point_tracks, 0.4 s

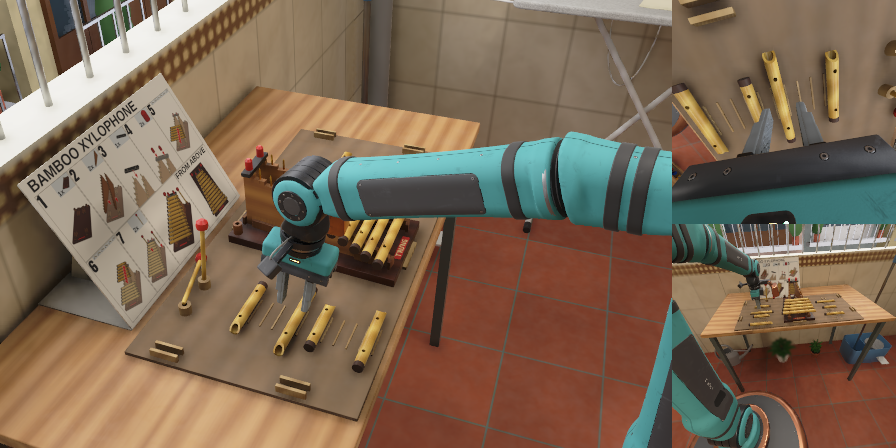R -68 123 1154, -13 76 64, -93 -31 18, 32. Camera 1646, 0 -80 -60
0: (300.6, 243.7, 1.077)
1: (307.9, 303.1, 1.149)
2: (278.6, 292.6, 1.158)

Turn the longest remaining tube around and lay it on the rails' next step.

0: (300.4, 249.5, 1.083)
1: (307.4, 308.6, 1.154)
2: (278.3, 298.0, 1.163)
